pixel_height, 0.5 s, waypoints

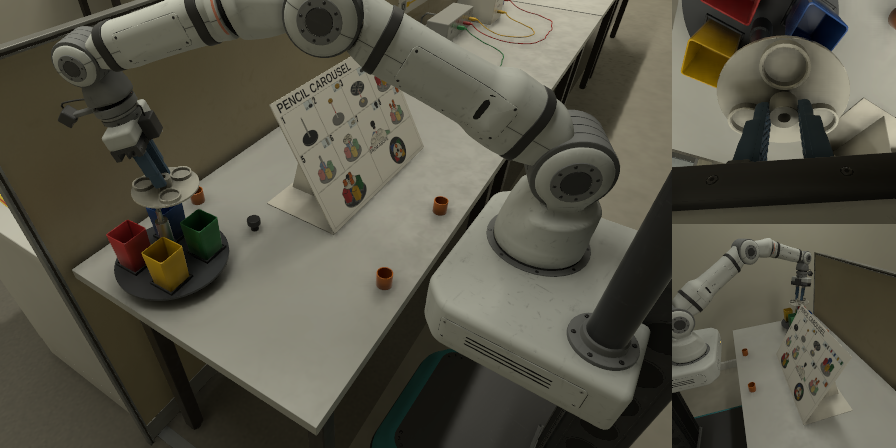R -316 497 699, 25 97 1, -6 0 100, 24. Base. Camera 703, 0 66 75, 100 1 0

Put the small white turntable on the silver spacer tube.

R149190191500498500494 B500500500
